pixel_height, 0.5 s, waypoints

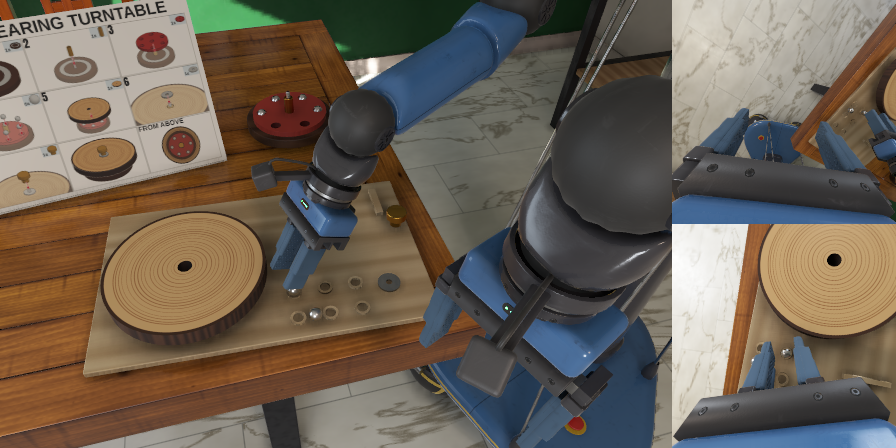R -68 522 439, -42 87 -24, -50 0 86, 29. L 114 373 203, -13 99 2, -62 -10 78, 94. Base. Camera 584, -1 70 71, 100 1 0

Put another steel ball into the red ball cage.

R290283033500500500500 L483375211 B500500500
